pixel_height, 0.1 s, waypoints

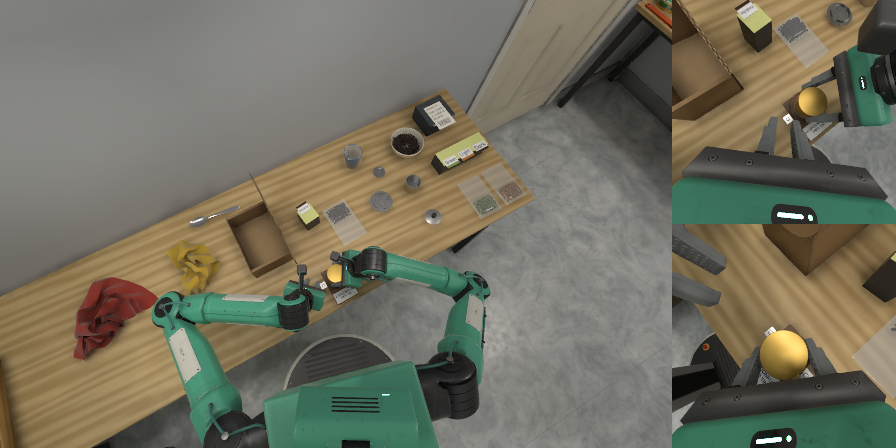R -4 1147 252, -52 86 3, 3 -1 100, 62. L -76 1071 206, 15 85 51, 96 0 -28, 20. Base. Camera 1221, 0 94 35, 100 0 0

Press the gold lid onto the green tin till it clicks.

R335273072499500498475 L311282149500501500500 B500500500
